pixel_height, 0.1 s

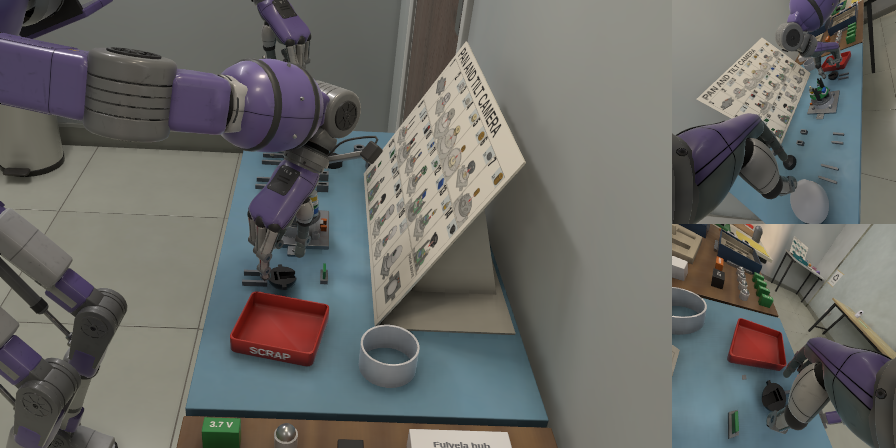R -42 591 794, 0 100 0, -63 0 -78, 37, tips 15 11 124, 15 82 125, 6 44 75, -10 40 66. L -70 481 1207, 0 100 1, -70 0 71, 14, tips 15 -26 124, 16 -68 126, 6 -43 74, -10 -40 66. Base. Camera 633, 3 55 83, 100 -6 0

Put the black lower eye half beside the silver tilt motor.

R282262039500500500501t500500500i500500500m499500500r500500500 L282076153500500500501t500500500i500500500m500500500r500500499
